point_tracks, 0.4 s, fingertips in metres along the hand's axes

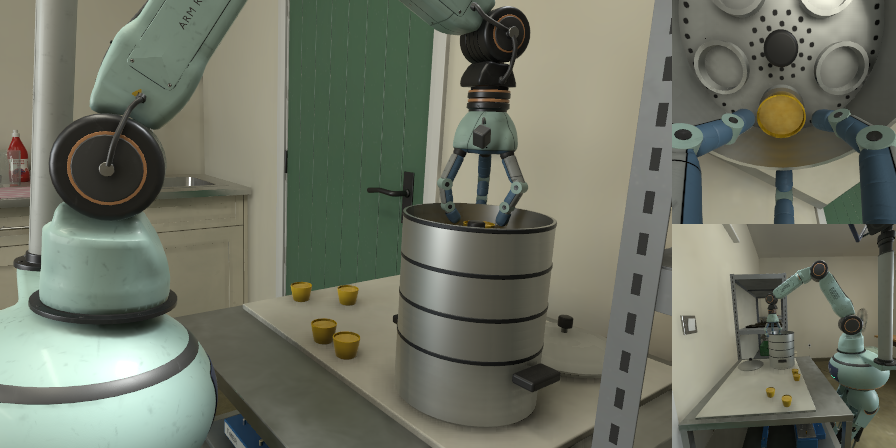R 216 -18 782, -3 98 20, -66 -17 73, 64, tips 0 -38 147, 32 19 148, -39 23 147. Base. Camera 394, 3 -98 -19
0: (484.8, 130.6, 0.758)
1: (502.8, 215.7, 0.751)
2: (454.8, 207.2, 0.813)
3 thumb: (0.000, -0.038, 0.147)
4 index: (0.032, 0.019, 0.148)
5 middle: (-0.039, 0.023, 0.147)
base: (0.000, 0.000, 0.000)

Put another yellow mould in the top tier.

0: (463.6, 99.8, 0.793)
1: (479.2, 181.2, 0.781)
2: (437.6, 175.2, 0.851)
3 thumb: (0.000, -0.042, 0.147)
4 index: (0.036, 0.021, 0.146)
5 middle: (-0.036, 0.021, 0.147)
